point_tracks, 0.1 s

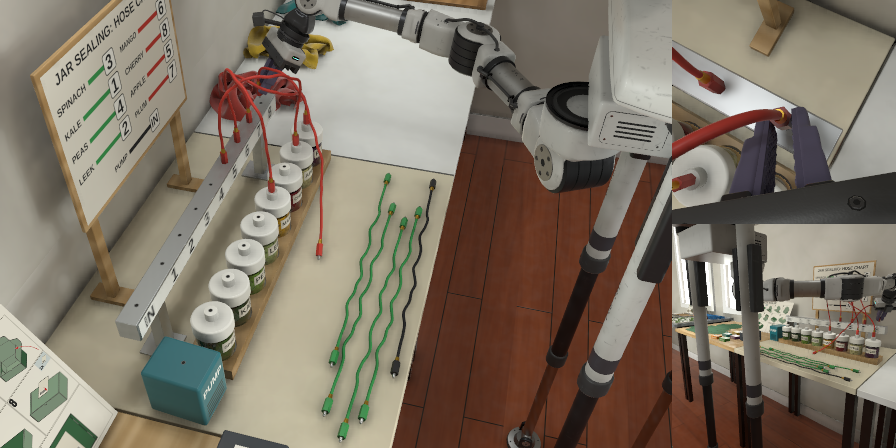R -166 -311 1606, -52 75 40, -42 -64 65, 13. Base. Camera 1896, 0 -73 -69
0: (288.0, 39.7, 1.558)
1: (264.2, 89.0, 1.596)
2: (259.0, 81.4, 1.617)
base: (0.000, 0.000, 0.000)

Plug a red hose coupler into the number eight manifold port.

0: (288.0, 39.6, 1.558)
1: (263.2, 87.4, 1.600)
2: (260.0, 82.7, 1.613)
